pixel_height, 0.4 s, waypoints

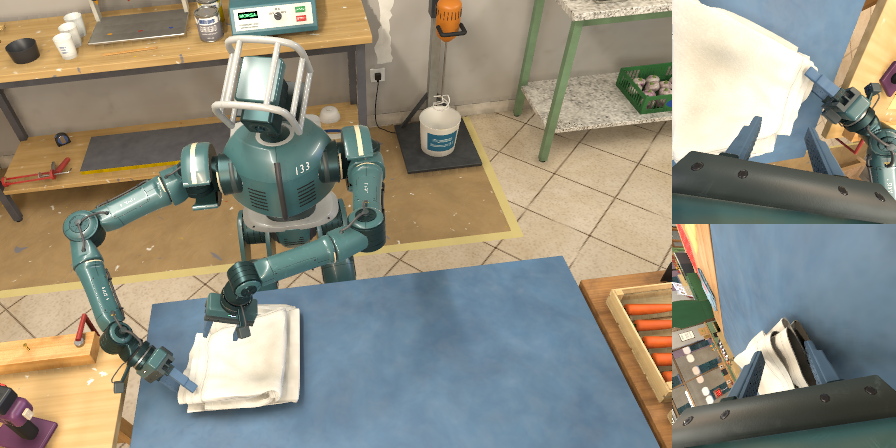R -440 1240 670, 72 62 -33, -57 79 24, 56. L -342 1121 747, -42 91 -4, -90 -42 -10, 60. Base. Camera 1289, -4 72 70, 100 6 0

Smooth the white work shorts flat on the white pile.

R185386057501500499500 B500500500
